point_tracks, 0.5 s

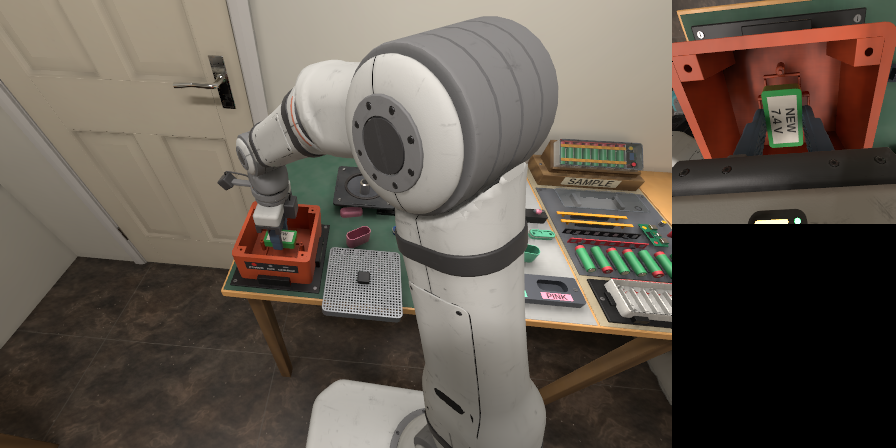R -123 27 670, 0 67 74, 11 -74 67, 37. Base. Head 8 48. Camera 579, 0 -67 -74
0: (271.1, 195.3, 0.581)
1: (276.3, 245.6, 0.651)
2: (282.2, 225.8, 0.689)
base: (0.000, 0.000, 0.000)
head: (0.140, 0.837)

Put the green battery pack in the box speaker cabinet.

0: (271.4, 200.3, 0.591)
1: (277.2, 248.0, 0.663)
2: (282.4, 230.6, 0.697)
base: (0.000, 0.000, -0.001)
